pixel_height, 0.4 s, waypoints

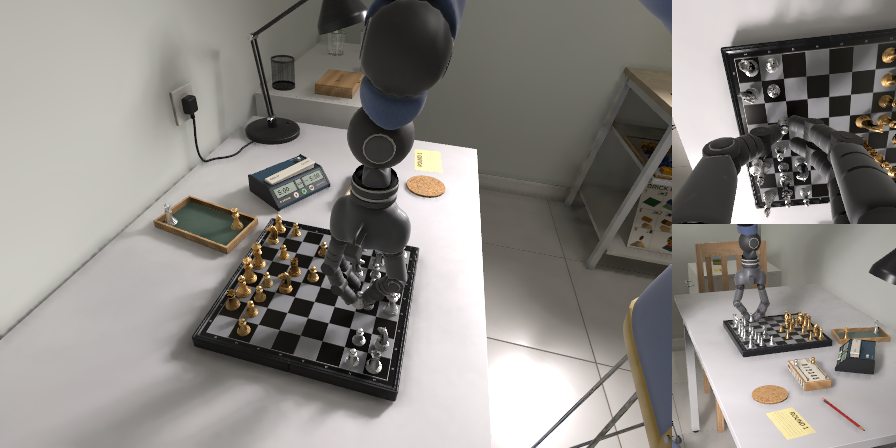R 59 455 415, 0 100 1, -91 0 41, 8, tips 0 -14 177, 15 13 179, -15 19 178. Camera 532, 2 62 79, 100 -4 0

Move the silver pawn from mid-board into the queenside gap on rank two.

R365298068500484500498t500501500i500498500m500500499
